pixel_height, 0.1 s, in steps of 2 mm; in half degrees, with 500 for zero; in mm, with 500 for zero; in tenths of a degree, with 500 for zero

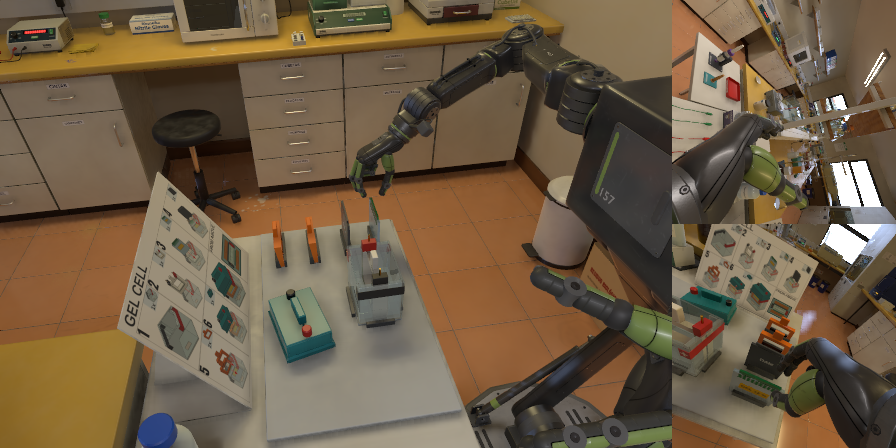R 62 639 925, -6 97 -23, -99 -9 -10, 30, tips 15 24 124, 23 69 125, 7 69 125, -10 40 66, -21 39 60. L 136 281 200, -97 -17 18, 23 -32 92, 96, tips 15 12 123, 21 -106 124, 4 -106 125, -13 -107 122, -28 -104 102. Base. Camera 1586, -2 62 78, 100 4 0

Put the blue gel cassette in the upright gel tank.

R371190473500500500501i500500500m500500500r500500500l500500500 L547355652 B500500500
